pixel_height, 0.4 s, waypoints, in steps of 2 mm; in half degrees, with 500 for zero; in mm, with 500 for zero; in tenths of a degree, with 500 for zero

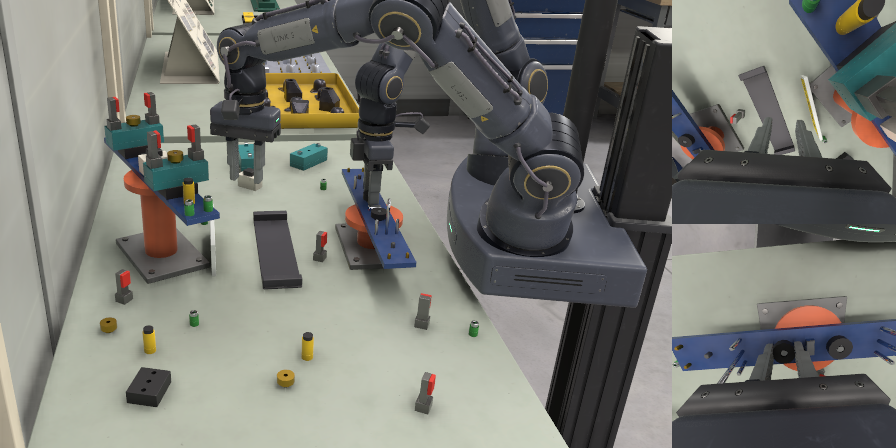R 96 589 1296, 0 100 0, 17 0 -99, 29. L -135 504 1174, 0 100 0, -97 0 25, 33. Base. Camera 1536, 2 45 89, 100 -4 0

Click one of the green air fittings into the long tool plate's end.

R370193473501610500471 L245173516500500500500 B500500500
